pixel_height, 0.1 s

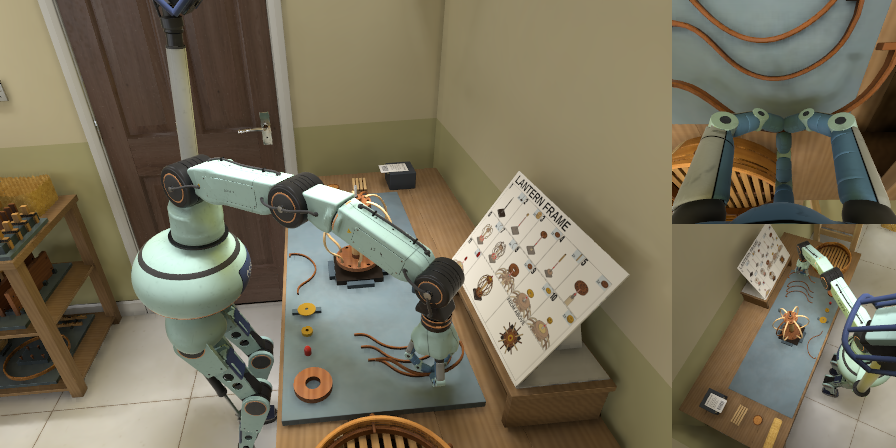R 171 780 650, 1 100 0, 90 -1 -44, 3, tips 0 -8 132, 6 4 132, -12 7 132. Base. Camera 851, -2 52 86, 100 5 0

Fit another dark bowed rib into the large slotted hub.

R431361106500500500497t500506496i491495493m509494494 B500500500
